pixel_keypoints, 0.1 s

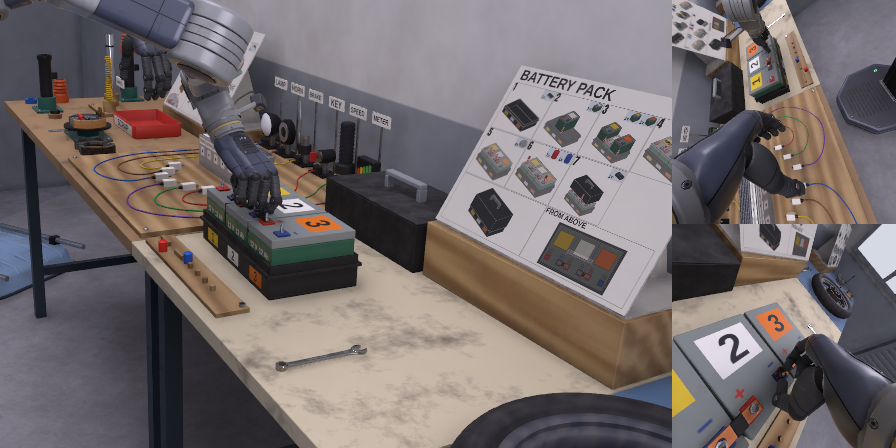R -137 -16 1353, -6 94 33, 76 25 -60, 6, tips 18 31 105, 18 60 107, 7 45 62, -10 43 56, -22 42 51. L -409 -288 1642, -24 84 48, -68 -50 54, 85, tips 15 3 124, 21 -97 125, 4 -97 125, -12 -98 122, -27 -94 107. Base. Camera 534, 6 -94 -32

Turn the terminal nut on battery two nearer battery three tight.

R422381500413480500426487500t500500500i499502501m500500500r500499500l500500500 L309207500287274501317307499t500500499i500500500m500500500r500500500l499497499 B500500500
